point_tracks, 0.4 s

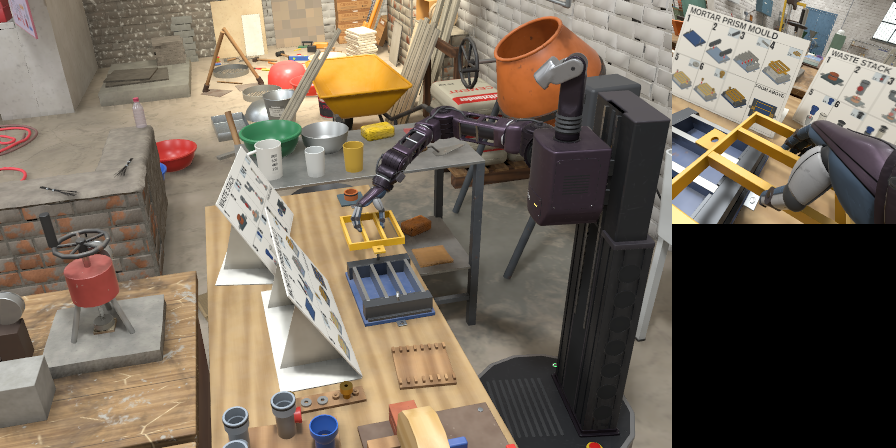R 101 7 1852, 13 99 7, -98 14 -14, 51, tips 13 8 105, 17 72 105, 3 72 105, -11 71 102, -23 72 92. Base. Camera 1031, -6 -88 -48
0: (364.6, 184.4, 1.844)
1: (382.0, 223.7, 1.857)
2: (358.0, 227.3, 1.847)
3: (0.013, 0.008, 0.105)
4: (0.017, 0.072, 0.105)
5: (0.003, 0.072, 0.105)
6: (-0.011, 0.071, 0.102)
7: (-0.023, 0.072, 0.092)
base: (0.000, 0.000, 0.000)

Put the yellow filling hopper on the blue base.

0: (374.1, 198.8, 1.757)
1: (389.9, 240.4, 1.769)
2: (370.1, 243.5, 1.761)
3: (0.015, 0.057, 0.086)
4: (0.017, 0.043, 0.098)
5: (0.004, 0.057, 0.102)
6: (-0.011, 0.065, 0.102)
7: (-0.023, 0.071, 0.092)
